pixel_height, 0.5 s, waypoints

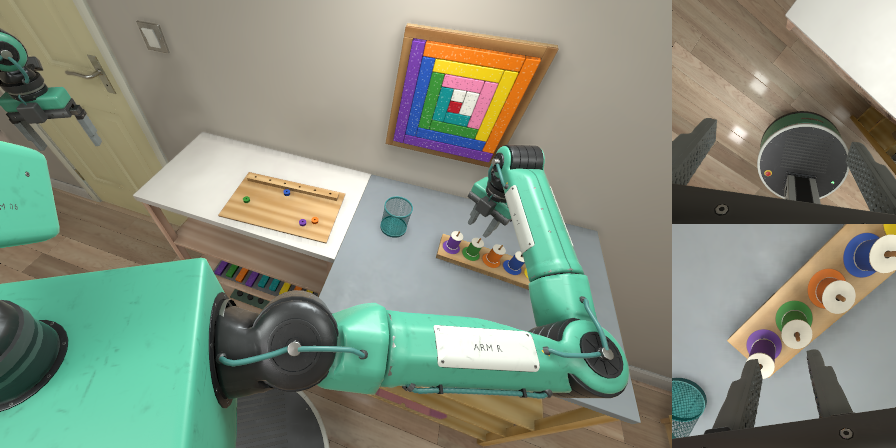R 383 613 499, 1 100 1, 55 0 -83, 39. L -625 457 614, 0 100 0, 98 0 17, 110. Base. Camera 753, 2 77 63, 100 -2 0

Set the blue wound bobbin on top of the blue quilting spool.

R405202139500471502500 L068141296500500500500 B500500500
